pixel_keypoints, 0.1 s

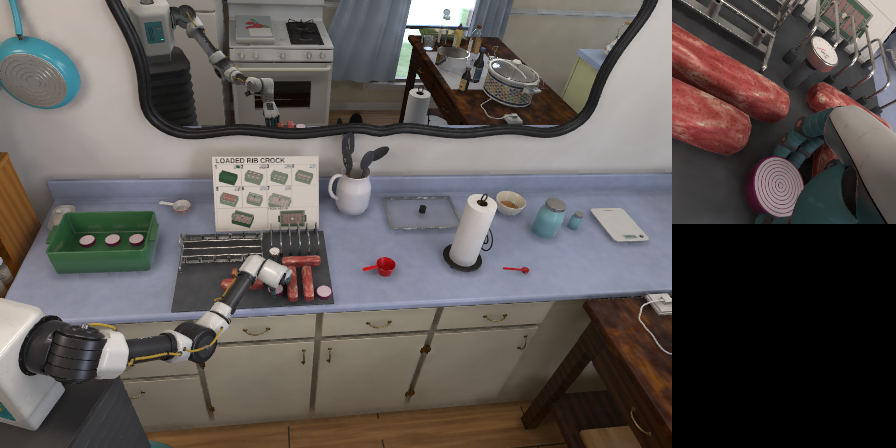R -216 231 1654, -7 74 67, 8 -66 75, 46, tips 15 16 124, 24 77 125, 6 77 125, -9 40 63, -21 39 57. Base. Camera 1312, 7 -74 -66

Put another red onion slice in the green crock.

R438560500437602504440586497t502533491i498483497m499482495r500500498l500500498 B500500500
